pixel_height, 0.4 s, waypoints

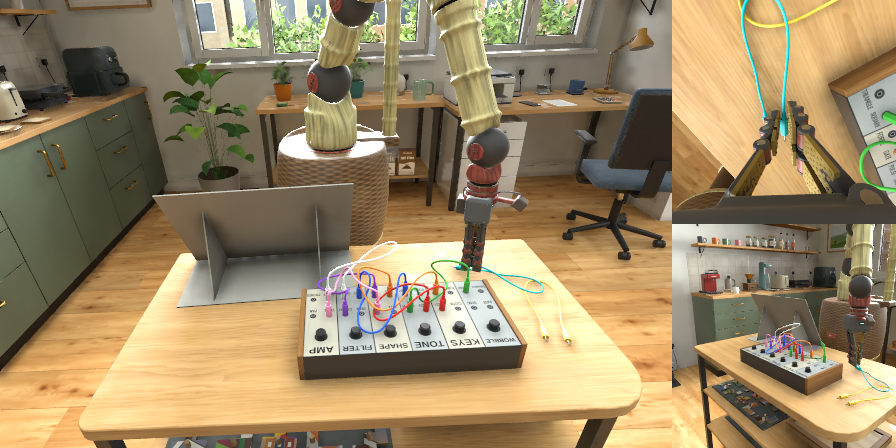R 306 522 756, 2 100 -1, -43 0 -90, 10. Base. Camera 576, -2 48 88, 100 4 0

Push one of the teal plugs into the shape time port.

R472231143493493484497 B500500500
